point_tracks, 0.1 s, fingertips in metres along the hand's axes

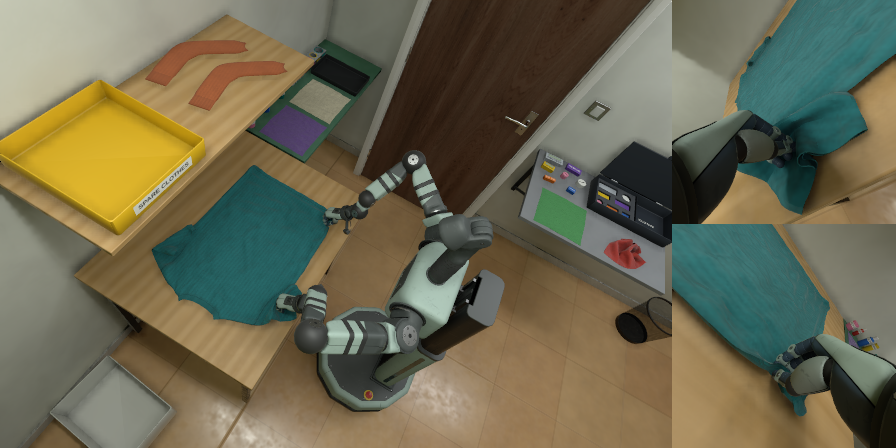R -30 -1 1690, -20 52 83, -86 -49 11, 0, tips 13 39 102, 20 47 104, 4 47 104, -10 44 102. L -193 311 1459, -20 51 84, 93 38 -1, 0, tips 12 -45 103, 18 -42 105, 4 -39 105, -11 -38 102. Base. Camera 1429, 20 -51 -83
0: (333.5, 207.7, 1.591)
1: (330.2, 223.9, 1.689)
2: (326.2, 221.7, 1.692)
3 thumb: (0.013, 0.039, 0.102)
4 index: (0.020, 0.047, 0.104)
5 middle: (0.004, 0.047, 0.104)
6 ring: (-0.010, 0.044, 0.102)
10: (287.0, 293.9, 1.358)
11: (286.5, 306.1, 1.459)
12: (281.6, 304.1, 1.459)
13 thumb: (0.012, -0.045, 0.103)
14 index: (0.018, -0.042, 0.105)
15 middle: (0.004, -0.039, 0.105)
16 ring: (-0.011, -0.038, 0.102)
base: (0.000, 0.000, 0.000)

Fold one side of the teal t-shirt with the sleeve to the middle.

0: (333.4, 207.7, 1.591)
1: (330.1, 224.0, 1.690)
2: (326.2, 221.7, 1.692)
3 thumb: (0.017, 0.064, 0.087)
4 index: (0.016, 0.030, 0.096)
5 middle: (0.004, 0.039, 0.100)
6 ring: (-0.010, 0.045, 0.102)
10: (285.8, 293.6, 1.360)
11: (285.4, 305.8, 1.460)
12: (280.5, 303.8, 1.460)
13 thumb: (0.018, -0.075, 0.084)
14 index: (0.016, -0.022, 0.095)
15 middle: (0.004, -0.031, 0.100)
16 ring: (-0.010, -0.039, 0.102)
